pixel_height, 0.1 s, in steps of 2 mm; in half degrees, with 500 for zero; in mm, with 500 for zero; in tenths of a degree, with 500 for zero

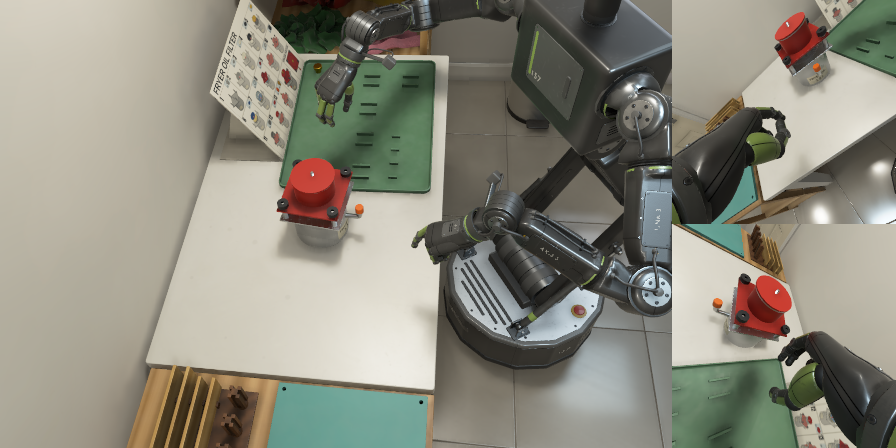R -100 1112 1108, -7 100 5, -70 -2 -72, 43, tips 15 18 124, 24 76 126, 6 76 125, -10 40 66, -22 40 59. L 123 1144 702, 0 100 0, 98 0 -21, 0, tips 33 -78 95, 29 -109 122, 5 -40 64, -10 -38 58, -22 -37 55. Base. Camera 2087, -8 82 57, 100 9 0

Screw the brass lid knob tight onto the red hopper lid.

R333101480500516499499t500500500i500500500m500500500r500500500l500500500 L442253472500500500500t500500500i500500500m500500500r500500500l500500500 B500500500
